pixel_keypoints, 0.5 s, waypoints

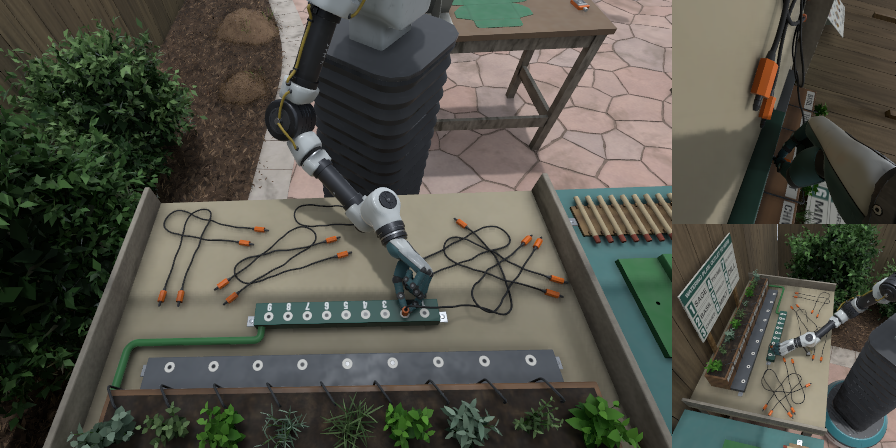R 149 173 737, -27 95 -13, 92 22 -31, 0, tips 15 43 121, 16 57 124, 6 45 63, -10 43 56, -22 42 51. Base. Camera 758, -4 -56 -83

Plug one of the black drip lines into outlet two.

R580542505560620508572625505t502514494i504478490m500500500r500500500l501500501 B500500500
